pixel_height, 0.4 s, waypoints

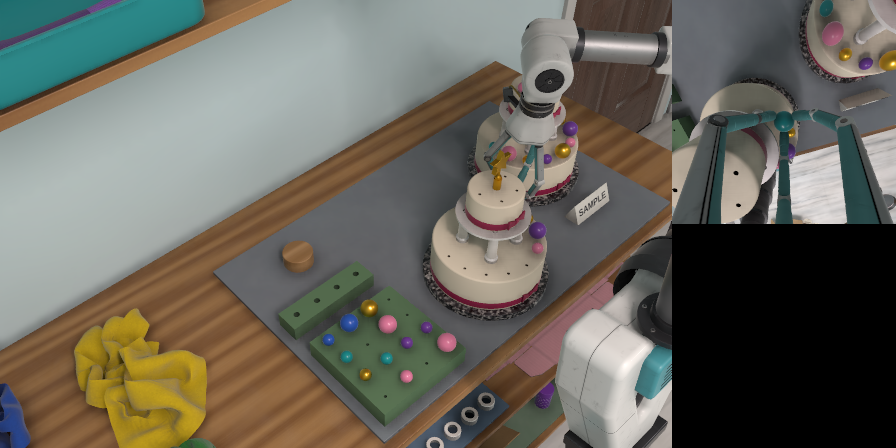R 304 987 1069, -4 99 9, 99 5 -12, 28, tips 0 -20 199, 17 10 199, -18 11 199. Camera 1158, -3 71 70, 100 4 0

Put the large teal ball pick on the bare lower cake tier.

R513189162500500500485t500504499i495498498m506497498
